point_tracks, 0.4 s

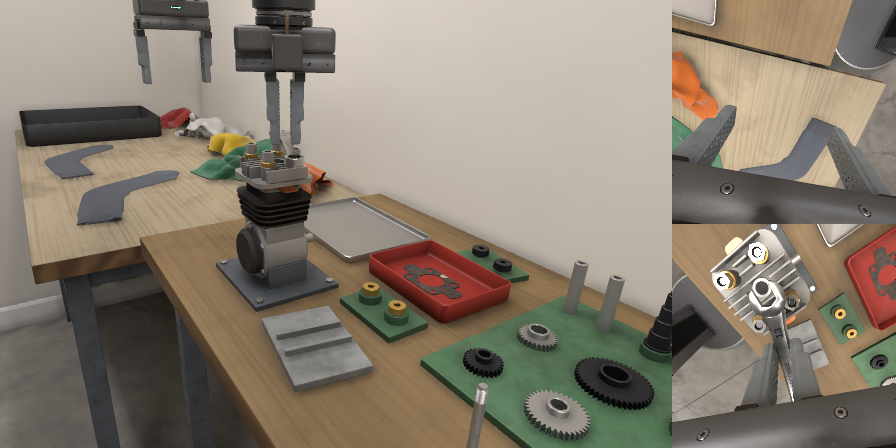R -62 -110 576, -3 93 37, 98 -4 19, 13. L -273 -255 812, -3 93 38, -84 18 -52, 90. Base. Camera 339, 3 -93 -37
0: (283.1, 26.2, 0.531)
1: (270.5, 132.7, 0.573)
2: (297.9, 132.5, 0.579)
10: (169.7, -2.3, 0.767)
11: (143.1, 75.3, 0.784)
12: (207.6, 74.3, 0.841)
base: (0.000, 0.000, 0.000)

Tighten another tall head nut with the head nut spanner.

0: (210.8, 26.5, 0.533)
1: (212.3, 131.6, 0.583)
2: (223.5, 133.8, 0.572)
10: (169.6, -2.3, 0.767)
11: (142.9, 75.4, 0.784)
12: (207.5, 74.3, 0.840)
